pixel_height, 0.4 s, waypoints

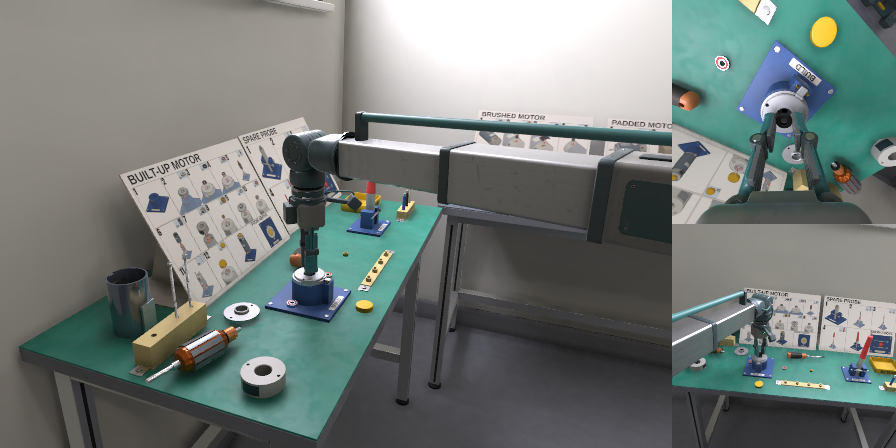R -45 411 879, 1 100 1, 29 1 -96, 21. Base. Camera 500, 1 35 94, 100 -2 0

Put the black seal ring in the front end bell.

R308265081507500486490 B500500500
